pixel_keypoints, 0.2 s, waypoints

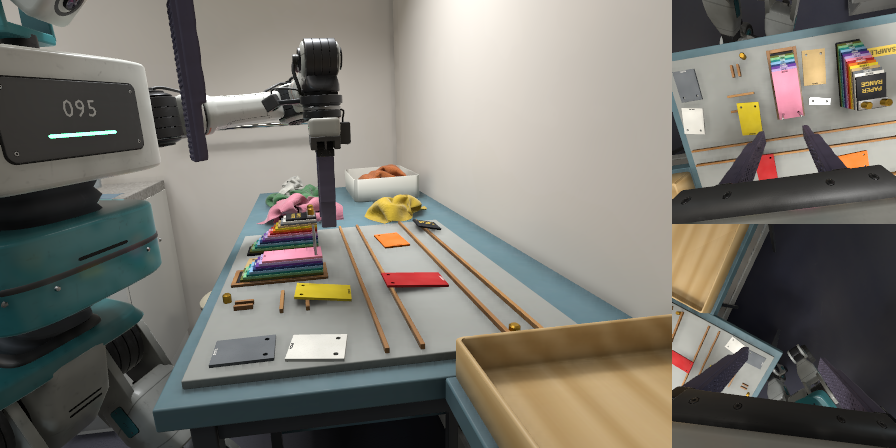R -175 -51 303, 7 96 25, -89 17 -41, 128. L -15 -16 725, 5 97 25, -8 -24 97, 68. Base. Camera 294, -7 -96 -26

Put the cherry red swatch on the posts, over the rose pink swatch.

R227133499368383500144413500 L514401473512497474518516471 B500500500
